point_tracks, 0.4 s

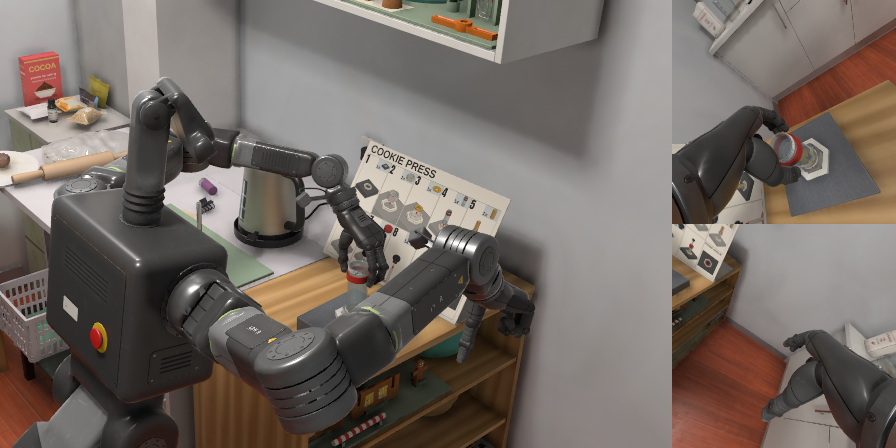R 232 178 1354, -5 88 47, 76 -28 59, 96, tips 15 -12 123, 23 106 124, 6 106 125, -10 40 66, -21 39 60. L 47 103 1859, -5 89 46, -76 -34 56, 59, tips 15 -10 125, 24 -84 125, 7 -84 126, -10 -41 64, -21 -39 57. Base. Camera 1114, 4 -88 -47
0: (498.7, 272.5, 1.297)
1: (462.4, 353.9, 1.319)
2: (512.7, 326.8, 1.388)
3: (0.015, -0.012, 0.123)
4: (0.023, 0.106, 0.124)
5: (0.006, 0.106, 0.125)
6: (-0.010, 0.040, 0.066)
7: (-0.021, 0.039, 0.060)
10: (361.4, 221.2, 1.804)
11: (343.2, 265.4, 1.881)
12: (372.6, 279.3, 1.837)
13: (0.015, -0.010, 0.125)
14: (0.024, -0.084, 0.125)
15: (0.007, -0.084, 0.126)
16: (-0.010, -0.041, 0.064)
17: (-0.021, -0.039, 0.057)
base: (0.000, 0.000, 0.000)

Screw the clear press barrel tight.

0: (498.8, 272.6, 1.297)
1: (462.5, 354.0, 1.320)
2: (512.7, 327.0, 1.388)
5: (0.005, 0.106, 0.125)
10: (360.5, 221.1, 1.804)
11: (338.8, 270.4, 1.863)
12: (376.6, 273.9, 1.856)
13: (0.015, -0.009, 0.125)
16: (-0.010, -0.040, 0.066)
17: (-0.021, -0.039, 0.059)
